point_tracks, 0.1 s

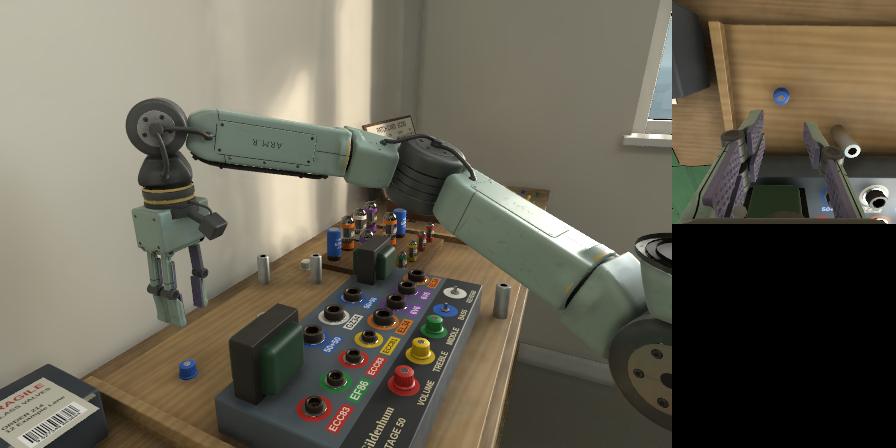R -214 112 598, 2 95 32, 47 -29 83, 40. Base. Camera 432, -1 -95 -32
0: (172.6, 221.6, 0.559)
1: (167.6, 311.5, 0.572)
2: (200.3, 292.5, 0.623)
base: (0.000, 0.000, 0.000)

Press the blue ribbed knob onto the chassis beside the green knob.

0: (170.2, 251.1, 0.574)
1: (164.8, 337.8, 0.588)
2: (196.8, 317.1, 0.638)
